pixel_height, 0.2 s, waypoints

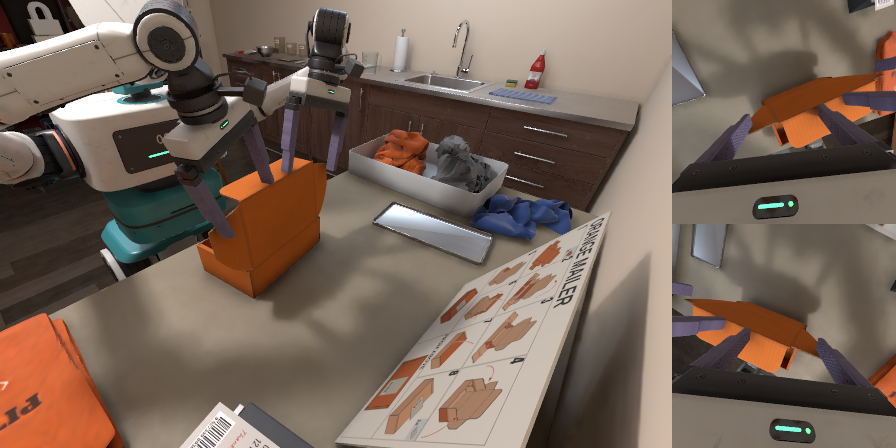R -147 275 460, 15 96 24, -35 27 -90, 124. L -47 276 619, -15 96 -24, -66 -28 -70, 124. Base. Camera 495, 1 57 82, 100 -2 0

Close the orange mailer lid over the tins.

R246204213501504501499 L310167213501496501499 B500500500
